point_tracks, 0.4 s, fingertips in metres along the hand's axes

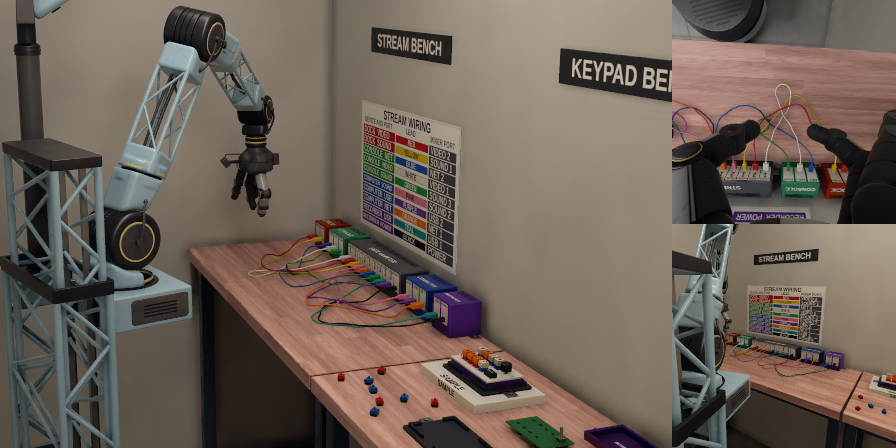R -221 -45 2943, 0 97 24, -36 -23 91, 60, tips 0 -43 167, 30 125 157, 0 41 169, -30 124 158. Base. Camera 818, 1 -97 -23
0: (255.4, 164.9, 2.914)
1: (260.4, 210.0, 2.907)
2: (252.1, 204.0, 2.980)
3 thumb: (0.000, -0.043, 0.167)
4 index: (0.030, 0.125, 0.157)
5 middle: (0.000, 0.041, 0.169)
6 ring: (-0.030, 0.124, 0.158)
base: (0.000, 0.000, 0.000)

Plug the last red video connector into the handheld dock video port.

0: (249.9, 163.9, 2.882)
1: (254.5, 209.6, 2.873)
2: (246.5, 203.5, 2.946)
6 ring: (-0.030, 0.126, 0.156)
